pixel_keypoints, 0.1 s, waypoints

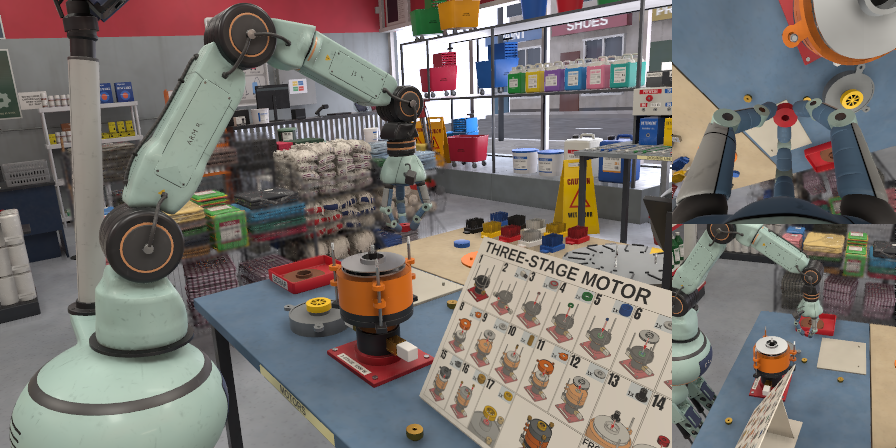R 148 0 1142, 8 97 24, -89 -4 45, 21, tips 0 -17 146, 17 10 146, -16 10 146. Base. Camera 1327, -8 -97 -24

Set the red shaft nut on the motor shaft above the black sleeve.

R539403409549493417536494404t500516492i480488489m520488488 B499500500
